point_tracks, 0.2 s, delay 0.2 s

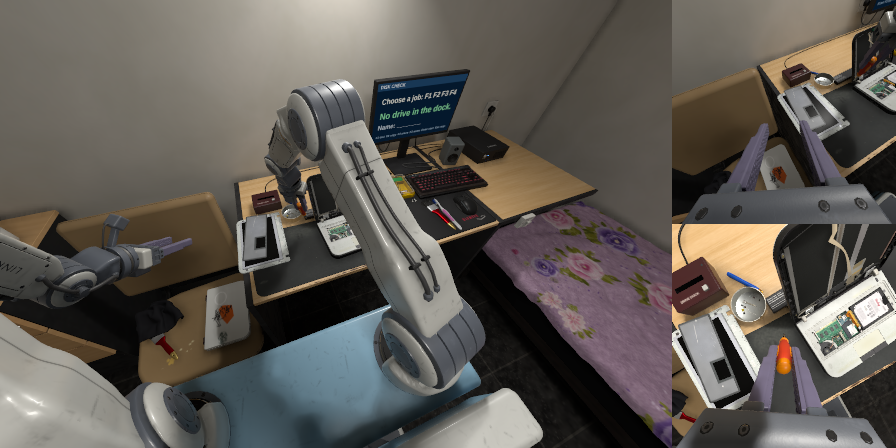R -124 -60 799, 7 43 90, 97 19 -17, 19. L -419 47 590, 7 -18 98, 100 7 -6, 45. Camera 726, 0 -66 -75
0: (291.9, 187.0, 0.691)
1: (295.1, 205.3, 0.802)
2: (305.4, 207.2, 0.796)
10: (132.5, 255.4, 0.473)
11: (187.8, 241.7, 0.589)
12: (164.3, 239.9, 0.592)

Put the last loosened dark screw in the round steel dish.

0: (273.8, 200.0, 0.723)
1: (283.9, 208.2, 0.842)
2: (288.9, 209.1, 0.839)
